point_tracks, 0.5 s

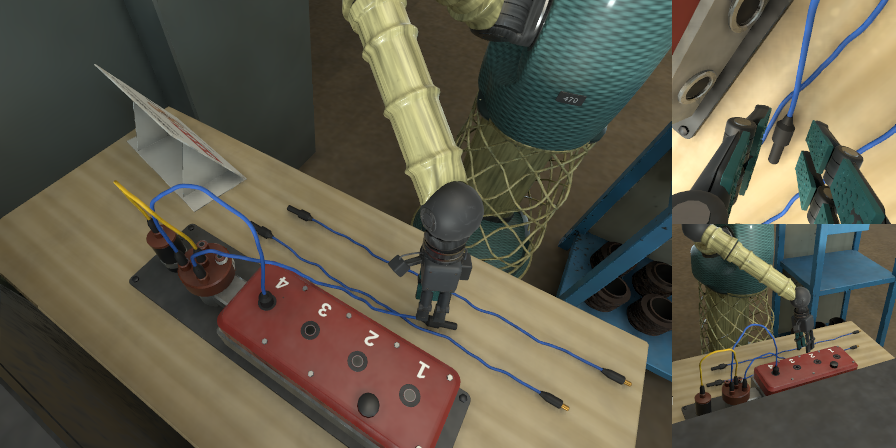R 178 149 681, 5 73 68, 14 -68 72, 35. Camera 1566, 1 -59 -81
0: (438.9, 260.3, 0.599)
1: (430.2, 314.9, 0.661)
2: (428.8, 290.2, 0.701)

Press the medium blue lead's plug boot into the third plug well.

0: (430.0, 276.6, 0.638)
1: (422.6, 327.2, 0.699)
2: (421.8, 303.3, 0.739)
